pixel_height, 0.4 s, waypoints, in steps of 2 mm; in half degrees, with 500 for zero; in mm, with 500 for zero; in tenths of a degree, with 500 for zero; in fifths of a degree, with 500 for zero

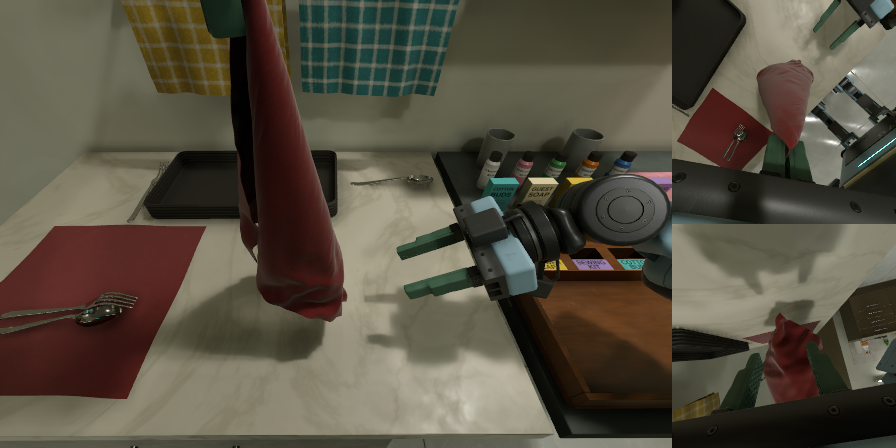R 97 302 220, -87 48 -1, 0 -1 -100, 50. L -70 33 218, 0 100 0, 46 0 -89, 2. Base. Head 0 45. Camera 1206, 0 71 71, 100 0 0

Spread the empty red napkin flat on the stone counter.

R410268452 L231011587500465500498 B500500500
